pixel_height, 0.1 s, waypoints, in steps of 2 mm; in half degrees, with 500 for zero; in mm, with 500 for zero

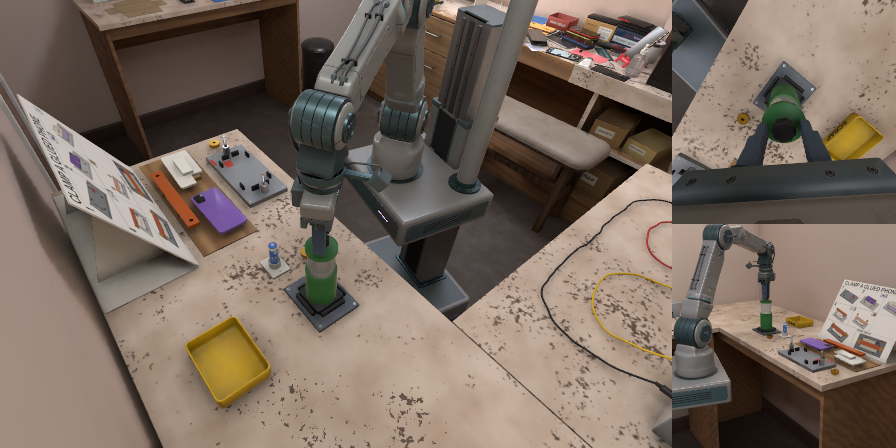R -10 502 472, 0 100 0, -14 0 -99, 40. Camera 1532, 2 70 71, 100 -3 0

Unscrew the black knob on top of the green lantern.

R321236515499579500500
